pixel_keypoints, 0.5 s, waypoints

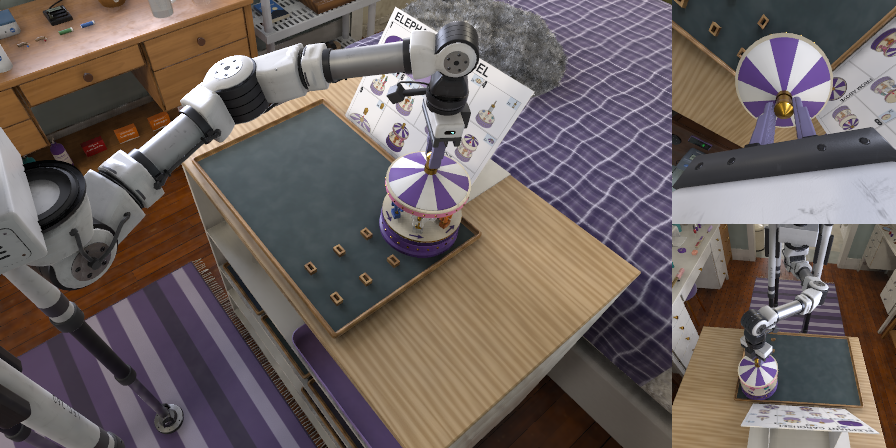R 185 -129 913, 0 62 79, -6 -78 62, 25. Base. Camera 858, 0 -62 -79

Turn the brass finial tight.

R608323503603414500589385505 B500500500
